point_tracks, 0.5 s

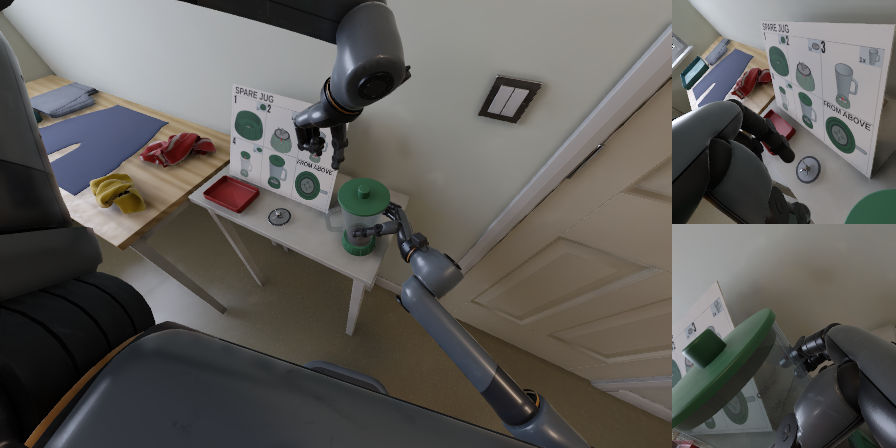R 78 -22 591, -87 -18 45, 43 -72 55, 96, tips 17 -17 120, 28 99 125, 6 100 125, -17 100 121. L -24 -140 474, 0 61 79, 73 54 -42, 25, tips 17 -17 124, 26 -73 125, 6 -44 75, -13 -40 66. Base. Camera 577, 0 -61 -80
0: (413.1, 222.8, 0.537)
1: (356.9, 231.0, 0.559)
2: (372.9, 199.7, 0.623)
3: (0.017, -0.017, 0.120)
4: (0.028, 0.099, 0.125)
5: (0.006, 0.100, 0.125)
6: (-0.017, 0.100, 0.121)
10: (320.4, 94.1, 0.379)
11: (331.5, 160.0, 0.464)
12: (315.9, 151.0, 0.483)
13: (0.017, -0.017, 0.124)
14: (0.026, -0.073, 0.125)
15: (0.006, -0.044, 0.075)
16: (-0.013, -0.040, 0.066)
base: (0.000, 0.000, 0.000)

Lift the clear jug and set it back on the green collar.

0: (412.6, 222.6, 0.538)
1: (357.2, 229.5, 0.563)
2: (372.1, 200.7, 0.622)
3: (0.017, -0.019, 0.119)
4: (0.028, 0.091, 0.125)
5: (0.006, 0.092, 0.125)
6: (-0.017, 0.093, 0.121)
10: (304.2, 86.0, 0.378)
11: (308.2, 154.7, 0.461)
12: (312.9, 144.0, 0.484)
13: (0.017, -0.022, 0.124)
14: (0.026, -0.070, 0.125)
16: (-0.013, -0.040, 0.067)
